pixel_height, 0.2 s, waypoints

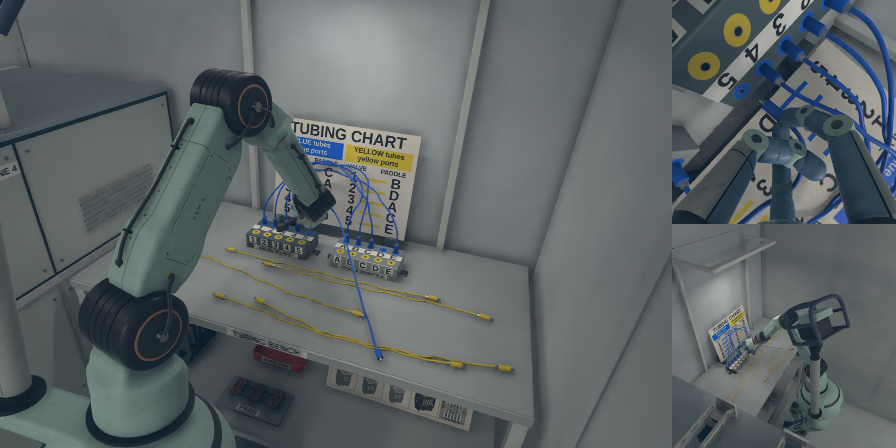R -58 603 1114, -12 57 81, -9 -82 57, 13, tips 0 28 102, 8 0 143, -8 1 143. Base. Camera 712, 2 49 87, 100 -4 0

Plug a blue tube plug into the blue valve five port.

R308216098500501500497t500500500i487499493m513498492 B500500500
